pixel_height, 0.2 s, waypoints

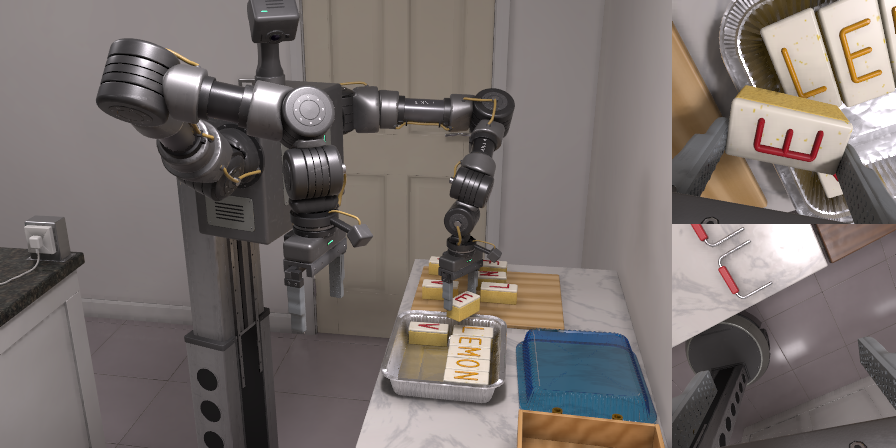R -43 513 1016, 0 100 0, -45 0 -89, 110. L 272 819 1639, 0 100 0, -73 0 -68, 79. Base. Camera 932, -1 35 94, 100 3 0

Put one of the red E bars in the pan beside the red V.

R317305419 L434306111500578500499 B500500500
